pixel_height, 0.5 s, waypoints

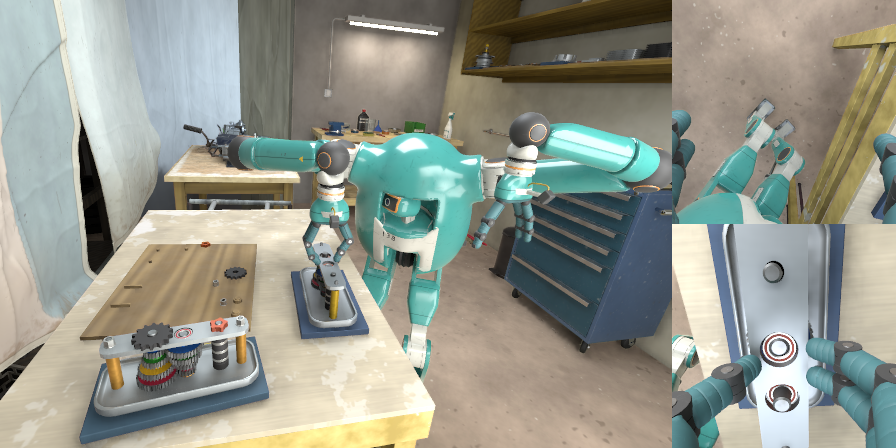R 5 373 754, 1 100 0, -98 1 -20, 32, tips 0 -25 145, 12 24 147, -12 24 147. L 394 285 727, 0 100 0, -90 0 -43, 126, tips 0 75 145, 12 -74 147, -12 -74 147. Base. Camera 503, 3 36 93, 100 -7 0

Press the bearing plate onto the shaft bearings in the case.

R326252138498500501501t500500500i500500500m500500500 L501237218
